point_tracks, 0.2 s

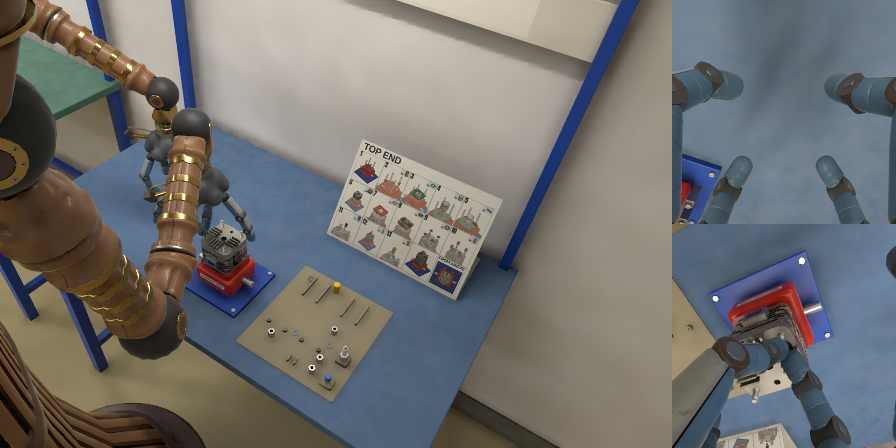R -316 8 1255, -9 72 69, 17 -68 72, 0, tips 0 -8 179, 116 0 177, 1 9 179, -116 0 177. L -459 -123 1498, -9 72 69, -63 -58 52, 101, tips 0 60 179, 61 0 179, 0 -60 179, -60 0 179. Base. Camera 1108, 9 -71 -69
0: (199.0, 188.4, 1.171)
1: (202.1, 229.3, 1.247)
2: (205.0, 223.6, 1.262)
3: (0.000, -0.008, 0.179)
4: (0.116, 0.000, 0.177)
5: (0.001, 0.009, 0.179)
6: (-0.116, 0.000, 0.177)
10: (169.6, 145.9, 1.415)
11: (165.4, 169.1, 1.529)
12: (185.1, 191.8, 1.467)
13: (0.000, 0.060, 0.179)
14: (0.061, 0.000, 0.179)
15: (0.000, -0.060, 0.179)
16: (-0.060, 0.000, 0.179)
base: (0.000, 0.000, 0.000)

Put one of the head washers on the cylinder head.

0: (199.0, 189.5, 1.173)
1: (202.1, 230.3, 1.249)
2: (205.0, 224.6, 1.263)
3: (0.000, 0.000, 0.174)
4: (0.116, 0.000, 0.176)
5: (0.000, -0.005, 0.171)
6: (-0.116, 0.000, 0.176)
10: (169.7, 145.9, 1.415)
11: (165.4, 169.1, 1.529)
12: (185.1, 191.8, 1.467)
14: (0.062, 0.000, 0.179)
